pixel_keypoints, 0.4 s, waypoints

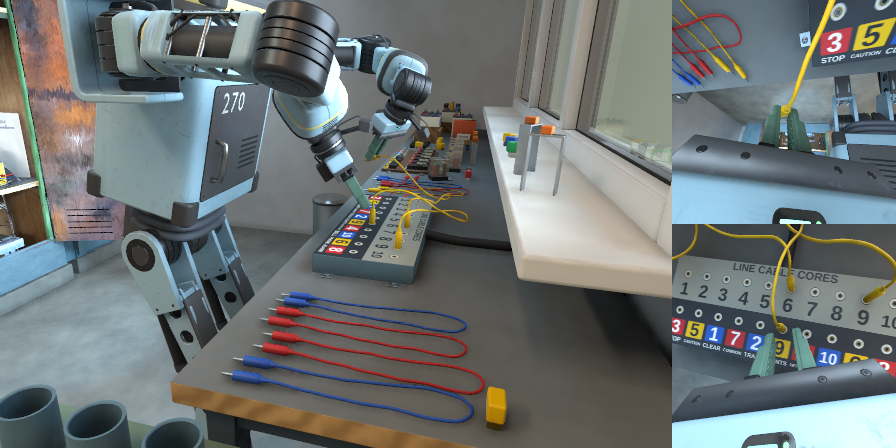R 56 -49 966, 52 79 32, 12 31 -94, 24. L 95 -182 1224, -40 68 61, -67 23 -70, 11. Base. Camera 347, 2 -95 -32

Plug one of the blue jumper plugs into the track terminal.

R507332428516418448519430416 L543316419529391411535389406
